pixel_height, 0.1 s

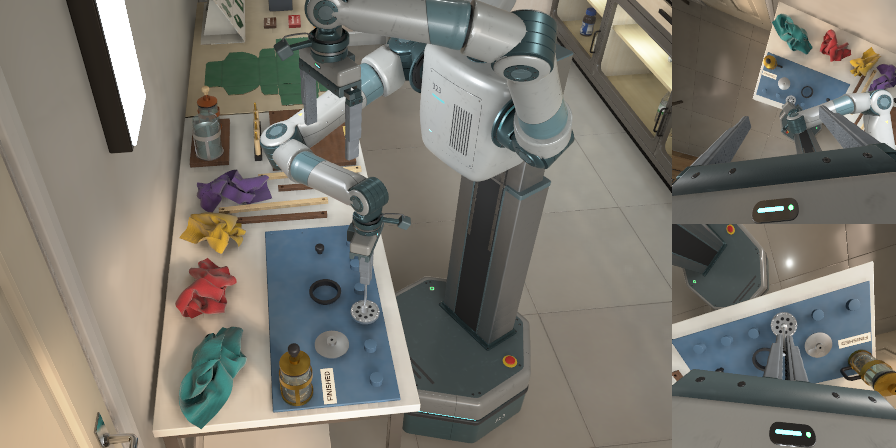R 62 1218 1160, 0 100 0, -32 0 -95, 5. L -17 730 1066, 0 100 0, -56 0 83, 128. Base. Camera 1377, -1 67 74, 100 1 0

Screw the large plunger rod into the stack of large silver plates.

R365277154500503500495 L330134647 B500500500
